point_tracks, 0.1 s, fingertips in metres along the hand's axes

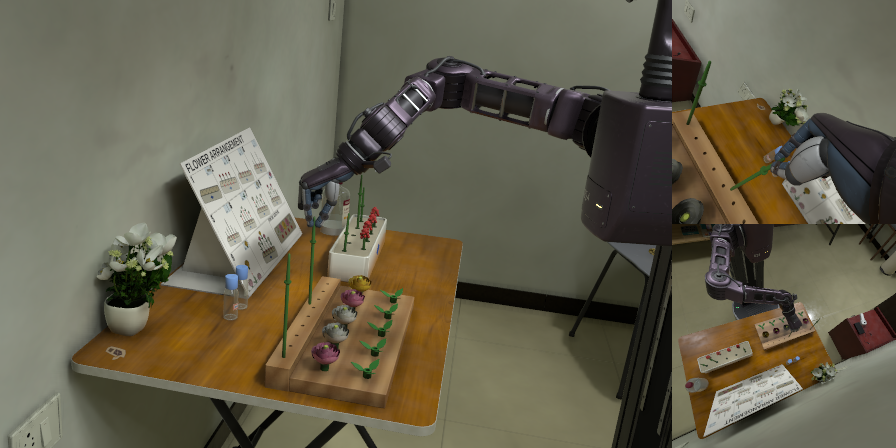R -40 -5 1275, -16 94 30, -98 -11 -18, 0, tips 13 31 104, 14 44 106, 6 37 58, -8 35 51, -18 34 46. Base. Camera 616, 7 -95 -31
0: (322.8, 153.9, 1.239)
1: (318.1, 220.5, 1.277)
2: (307.0, 219.3, 1.273)
3 thumb: (0.013, 0.031, 0.104)
4 index: (0.014, 0.044, 0.106)
5 middle: (0.006, 0.037, 0.058)
6 ring: (-0.008, 0.035, 0.051)
7 little: (-0.018, 0.034, 0.046)
base: (0.000, 0.000, 0.000)

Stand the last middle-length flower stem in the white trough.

0: (324.7, 130.7, 1.256)
1: (320.3, 197.1, 1.294)
2: (309.1, 195.9, 1.291)
3 thumb: (0.013, 0.036, 0.103)
4 index: (0.014, 0.039, 0.104)
7 little: (-0.018, 0.034, 0.047)
